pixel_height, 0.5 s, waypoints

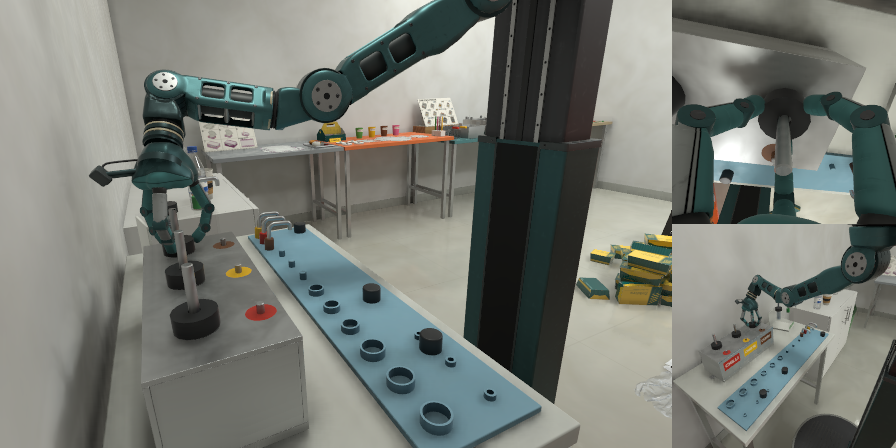R -279 219 616, -1 100 0, -9 0 100, 44, tips 0 -29 152, 26 15 152, -27 16 152. Base. Camera 376, -1 31 95, 100 4 0

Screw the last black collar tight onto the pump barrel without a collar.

R177240152500543499485t500519492i479487490m523486489
